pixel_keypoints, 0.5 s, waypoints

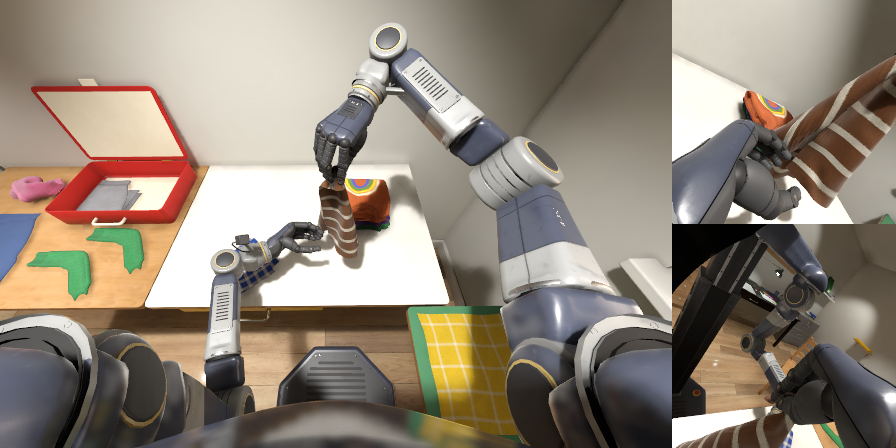R 6 -90 440, -20 78 59, -53 42 -74, 0, tips 11 44 124, 21 45 124, 1 51 127, -12 47 122, -28 49 110. L -52 46 632, 97 20 11, -10 81 -57, 34, tips 15 -22 124, 21 -71 126, 4 -71 125, -12 -72 122, -28 -74 109. Base. Head 0 54. Camera 1430, 0 -58 -81

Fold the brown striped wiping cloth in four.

R517332501504428500499432500t509535480i497482490m503486493r500500500l500501499 L442502531480528520484510509t500496500i500504500m500502500r500506500l500507500 B500500500 E501500
